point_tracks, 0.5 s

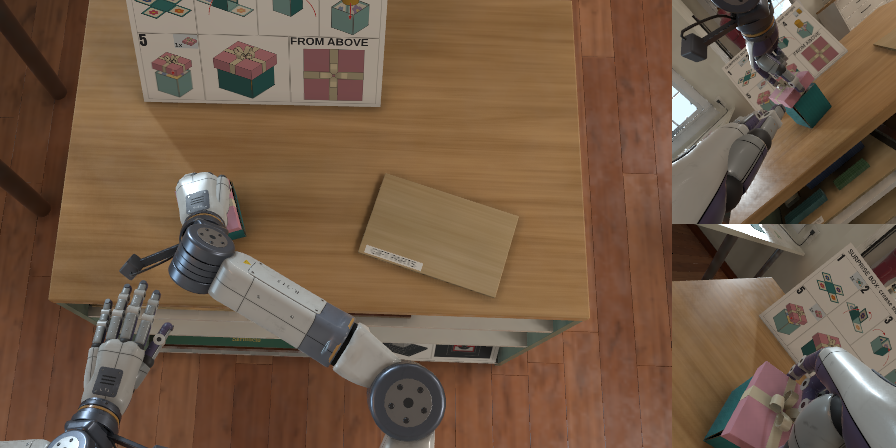R -204 -24 1251, 7 13 99, -26 -95 15, 55, tips 15 -2 124, 15 93 125, 6 44 66, -10 41 59, -21 40 54. L -294 197 1219, 6 -9 99, -16 98 10, 29, tips 56 -104 74, 27 -143 97, 5 -153 101, -17 -145 97, -40 -121 87. Base. Camera 2023, 1 -28 -96
0: (185.7, 195.2, 1.133)
1: (211.0, 230.8, 1.246)
2: (199.6, 185.5, 1.257)
3: (0.015, -0.002, 0.124)
4: (0.015, 0.093, 0.125)
5: (0.006, 0.044, 0.066)
6: (-0.010, 0.041, 0.059)
7: (-0.021, 0.040, 0.054)
10: (117.4, 373.5, 1.100)
11: (141.0, 367.0, 1.222)
12: (145.3, 335.9, 1.217)
13: (0.056, -0.104, 0.074)
14: (0.027, -0.143, 0.097)
15: (0.005, -0.153, 0.101)
16: (-0.017, -0.145, 0.097)
17: (-0.040, -0.121, 0.087)
base: (0.000, 0.000, 0.000)

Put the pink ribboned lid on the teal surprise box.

0: (187.6, 194.9, 1.141)
1: (213.2, 223.3, 1.257)
2: (203.7, 186.9, 1.264)
3: (0.015, 0.005, 0.125)
4: (0.016, 0.087, 0.126)
10: (117.4, 373.3, 1.100)
11: (140.9, 366.8, 1.222)
12: (145.2, 335.8, 1.217)
13: (0.056, -0.104, 0.075)
15: (0.004, -0.154, 0.101)
17: (-0.041, -0.124, 0.084)
